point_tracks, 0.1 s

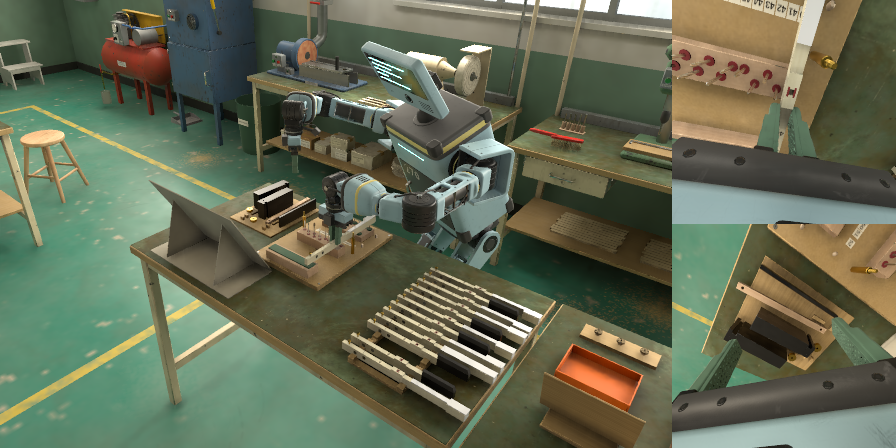R -157 -231 2001, -1 87 50, 9 50 -86, 110. L -3 54 1773, -2 86 50, 77 33 -54, 12. Base. Camera 1032, 1 -86 -50
0: (293.0, 132.4, 1.941)
1: (293.4, 155.8, 2.057)
2: (294.2, 169.4, 1.945)
10: (334.9, 207.7, 1.713)
11: (337.9, 240.5, 1.764)
12: (330.7, 237.3, 1.782)
base: (0.000, 0.000, 0.000)

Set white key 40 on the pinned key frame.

0: (293.1, 132.3, 1.941)
1: (293.4, 155.7, 2.057)
2: (294.3, 169.2, 1.945)
10: (334.8, 210.3, 1.717)
11: (336.5, 242.4, 1.772)
12: (331.9, 240.3, 1.783)
